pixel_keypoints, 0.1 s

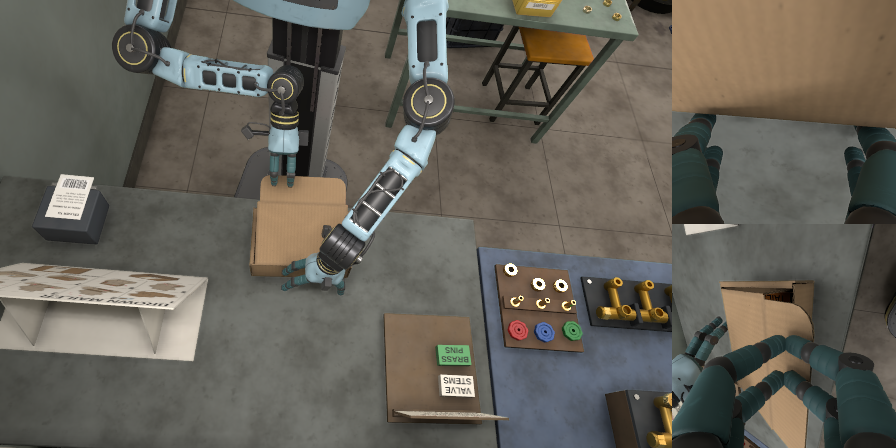R -124 -101 1060, -9 84 53, -7 -54 84, 0, tips 19 -5 129, 19 8 128, -19 6 130, -19 -6 130. L -51 134 1065, -29 41 86, 96 12 26, 112, tips 19 66 131, 19 -66 131, -19 -66 131, -19 66 131. Base. Camera 1062, 12 -45 -89

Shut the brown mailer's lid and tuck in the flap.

R448361511446438507446432507t500521486i500471479m500468474r500532474 L491558500t500500500i500500500m500500500r500500500 B500500500
